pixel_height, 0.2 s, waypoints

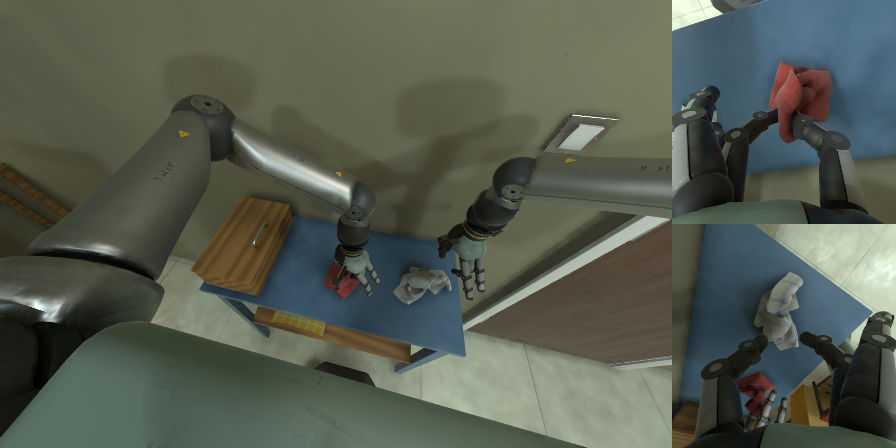R 321 569 309, 0 100 0, 36 0 -93, 36, tips 0 -28 145, 23 95 135, 0 26 146, -23 102 130. L 40 627 301, 0 100 0, -86 0 51, 0, tips 0 10 145, 23 -77 145, 0 -8 146, -23 -84 143. Base. Camera 725, 0 79 62, 100 0 0

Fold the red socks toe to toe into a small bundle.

R448261157500500500501t500500500i500504496m500500500r500501499 L349276084500503500500t500475486i500500500m500535477r500496497 B500500500
